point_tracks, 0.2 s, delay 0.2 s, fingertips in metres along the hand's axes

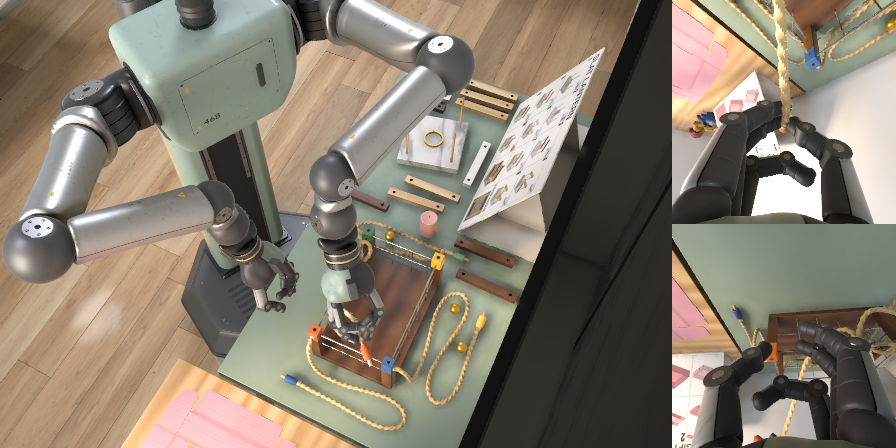R -101 143 1434, 39 62 68, 44 -78 45, 26, tips 0 -23 145, 23 24 147, 0 21 146, -23 -21 97. L 42 196 1280, 20 89 40, 96 -25 9, 3, tips 0 12 145, 23 -1 142, 0 -9 146, -23 22 98. Base. Camera 1442, -6 -52 -85
0: (256.3, 259.9, 1.352)
1: (278.7, 304.7, 1.423)
2: (289.7, 285.7, 1.444)
3 thumb: (0.000, -0.023, 0.145)
4 index: (0.023, 0.024, 0.147)
5 middle: (0.000, 0.021, 0.146)
6 ring: (-0.023, -0.021, 0.097)
10: (345.7, 274.7, 1.232)
11: (365.0, 331.5, 1.281)
12: (352.4, 335.0, 1.279)
13 thumb: (0.000, 0.012, 0.145)
14 index: (0.023, -0.001, 0.142)
15 middle: (0.000, -0.009, 0.146)
16 ring: (-0.023, 0.022, 0.098)
base: (0.000, 0.000, 0.000)

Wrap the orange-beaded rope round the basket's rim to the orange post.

0: (255.8, 260.1, 1.352)
1: (278.3, 304.9, 1.423)
2: (289.2, 285.9, 1.444)
4 index: (0.023, 0.025, 0.147)
5 middle: (0.000, 0.021, 0.147)
6 ring: (-0.023, -0.021, 0.098)
10: (356.2, 272.0, 1.240)
11: (365.6, 331.2, 1.288)
12: (354.1, 331.8, 1.289)
13 thumb: (0.000, 0.010, 0.145)
15 middle: (0.000, -0.005, 0.144)
